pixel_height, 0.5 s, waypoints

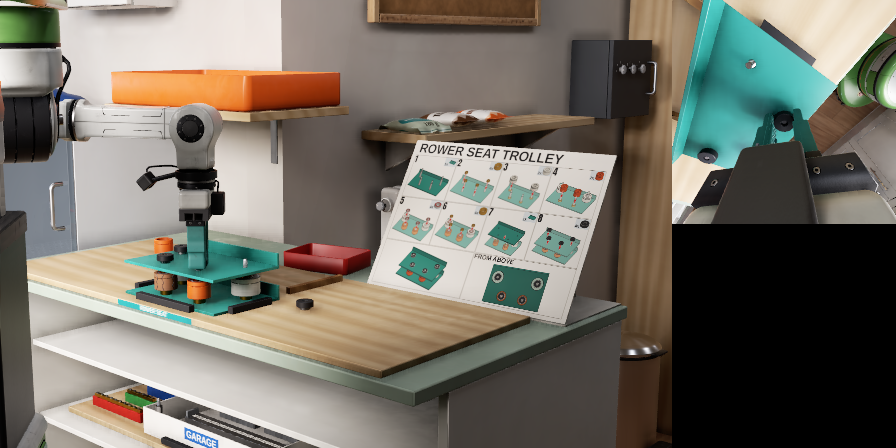R -233 357 1685, 0 100 0, 1 0 -100, 27. Base. Camera 449, 0 17 98, 100 0 0

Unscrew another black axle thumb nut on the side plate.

R197258093500368500488 B500500500
